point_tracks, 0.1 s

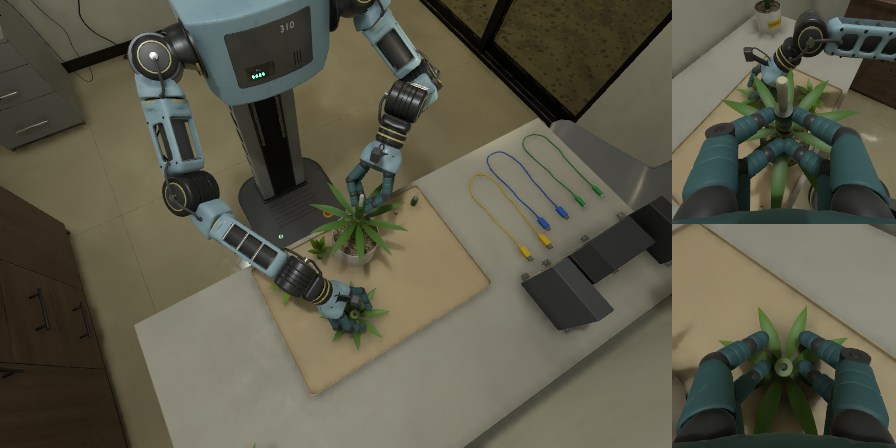R 56 220 849, 63 51 59, -32 86 -40, 30, tips 19 -23 131, 19 23 131, -19 23 131, -19 -23 131. L 60 -46 762, -35 88 32, -88 -43 21, 12, tips 19 14 129, 19 -15 130, -19 -4 127, -19 5 127. Base. Camera 908, 1 -42 -91
0: (326.1, 294.6, 0.778)
1: (361.0, 303.9, 0.859)
2: (354.9, 323.9, 0.839)
3: (0.019, -0.023, 0.131)
4: (0.019, 0.023, 0.131)
5: (-0.019, 0.023, 0.131)
6: (-0.019, -0.023, 0.131)
10: (384.5, 149.4, 0.723)
11: (356.0, 198.6, 0.766)
12: (369.4, 204.8, 0.759)
13: (0.019, 0.014, 0.129)
14: (0.019, -0.015, 0.130)
15: (-0.019, -0.004, 0.127)
16: (-0.019, 0.005, 0.127)
base: (0.000, 0.000, 0.000)

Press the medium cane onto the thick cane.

0: (326.1, 294.7, 0.778)
1: (361.1, 303.9, 0.859)
2: (355.0, 323.9, 0.839)
6: (-0.019, -0.024, 0.131)
10: (384.1, 150.2, 0.725)
11: (358.2, 200.4, 0.767)
12: (366.4, 204.2, 0.762)
13: (0.019, -0.017, 0.112)
14: (0.018, 0.032, 0.088)
15: (-0.019, 0.030, 0.096)
16: (-0.019, -0.030, 0.096)
